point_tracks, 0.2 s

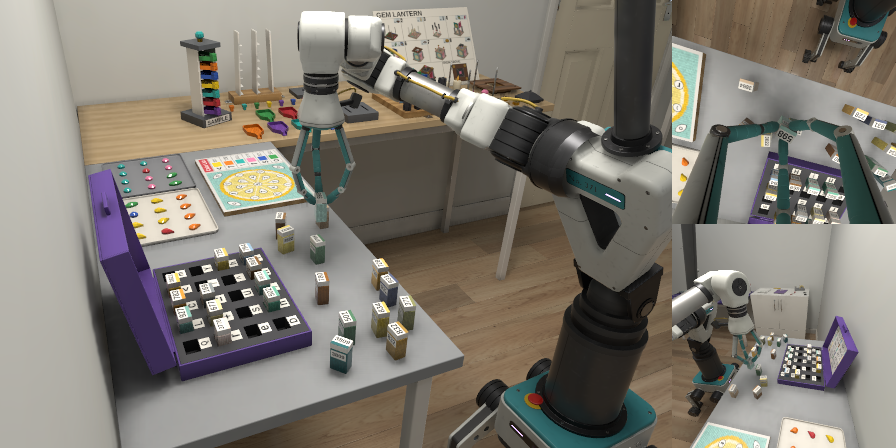R -29 -52 1053, -2 87 49, 19 49 -85, 18, tips 0 -14 198, 13 7 199, -15 7 199. Base. Camera 594, 3 -87 -49
0: (319.8, 135.0, 0.994)
1: (317.9, 191.0, 1.069)
2: (321.2, 200.0, 1.037)
3: (0.000, -0.014, 0.198)
4: (0.013, 0.007, 0.199)
5: (-0.015, 0.007, 0.199)
base: (0.000, 0.000, 0.000)

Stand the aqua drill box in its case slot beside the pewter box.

0: (289.3, 142.9, 0.956)
1: (289.2, 202.3, 1.025)
2: (291.5, 208.1, 1.005)
3: (0.000, -0.007, 0.196)
4: (0.000, 0.001, 0.194)
5: (-0.002, 0.002, 0.194)
